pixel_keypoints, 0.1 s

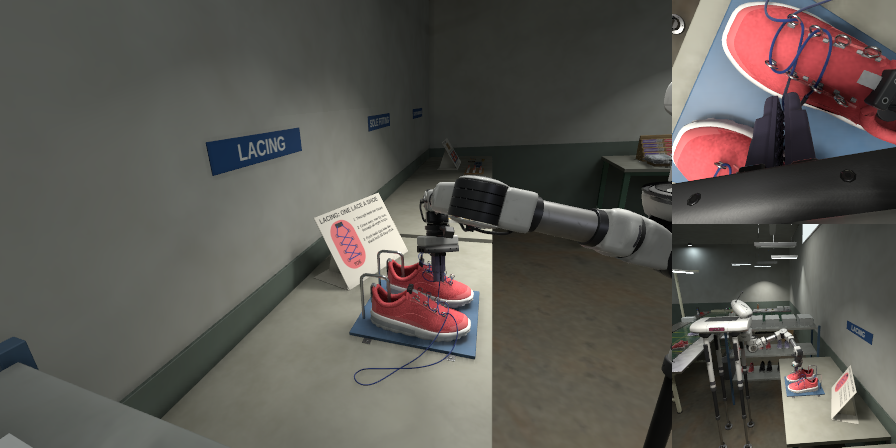R 299 155 984, 3 100 -1, -95 3 -30, 4. Base. Camera 639, -9 -94 -32

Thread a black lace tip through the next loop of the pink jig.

R596512473602572487599574485 B500500500
